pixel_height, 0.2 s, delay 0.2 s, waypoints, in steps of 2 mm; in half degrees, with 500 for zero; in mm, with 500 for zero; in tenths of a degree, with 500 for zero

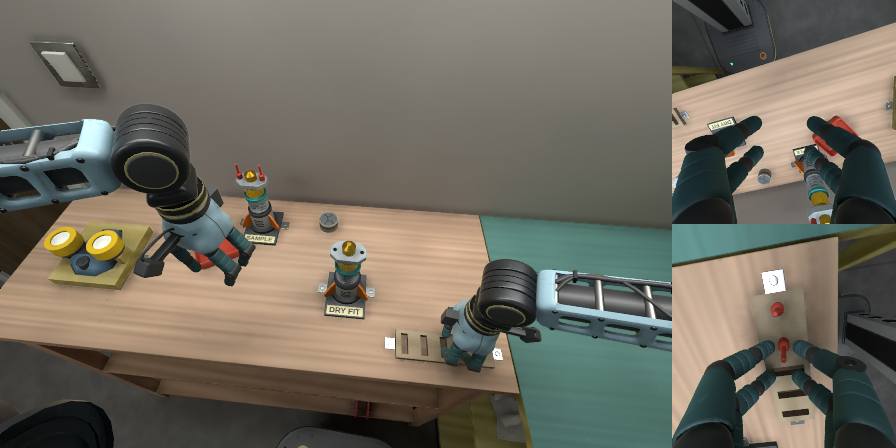R 226 603 180, 0 100 0, -24 0 -97, 18, tips 18 -17 131, 19 17 130, -19 16 131, -19 -17 130. L -182 423 250, 0 100 0, -93 0 38, 46, tips 19 31 131, 19 -31 131, -19 -31 131, -19 31 131. Base. Camera 1479, 0 79 61, 100 0 0

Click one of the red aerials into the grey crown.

R455343438500500500499t500502500i500499501m500499501r500501501 L217262528500500500499i500499500m500500500r500500500 B500500500
